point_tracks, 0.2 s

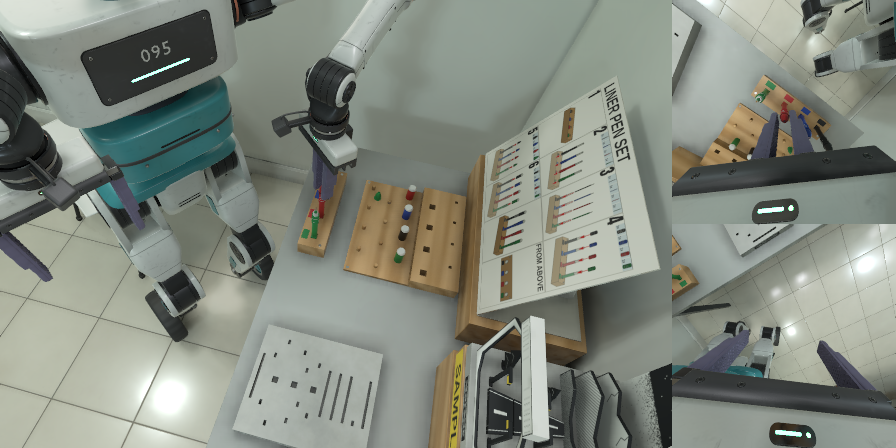R -357 30 618, -7 55 83, -75 52 -41, 128. L -26 -74 868, -7 56 83, -52 -73 45, 21. Base. Camera 817, 7 -55 -83
0: (51.0, 192.9, 0.519)
1: (138.4, 217.4, 0.649)
2: (38.2, 271.8, 0.588)
10: (325.4, 145.7, 0.769)
11: (317.3, 180.3, 0.877)
12: (327.2, 194.0, 0.859)
base: (0.000, 0.000, 0.000)

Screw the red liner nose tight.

0: (50.9, 193.0, 0.519)
1: (138.3, 217.4, 0.649)
2: (38.1, 271.8, 0.588)
10: (325.3, 145.7, 0.769)
11: (319.7, 183.7, 0.873)
12: (324.6, 190.5, 0.864)
